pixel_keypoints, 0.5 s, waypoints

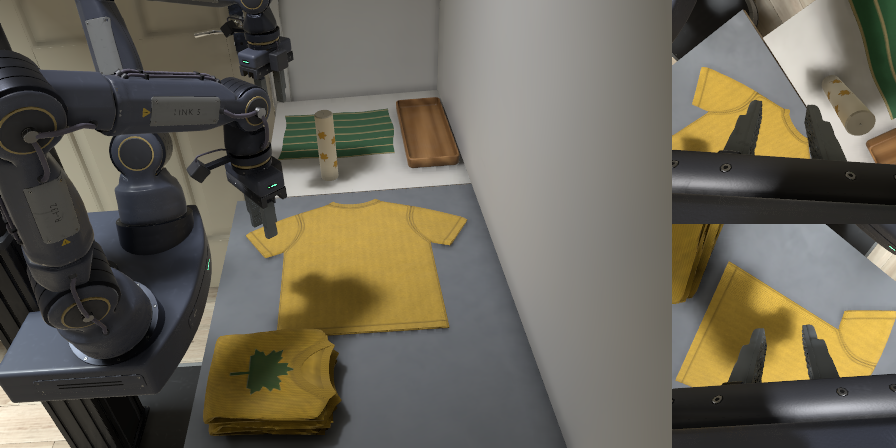R -123 1 974, 8 79 61, -62 -44 65, 34. L -133 -261 1209, 8 79 61, 60 -53 60, 40. Base. Camera 1538, -8 -79 -61

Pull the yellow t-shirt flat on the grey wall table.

R431495500456582509427574490 L413352462438425455409436473 B500500500
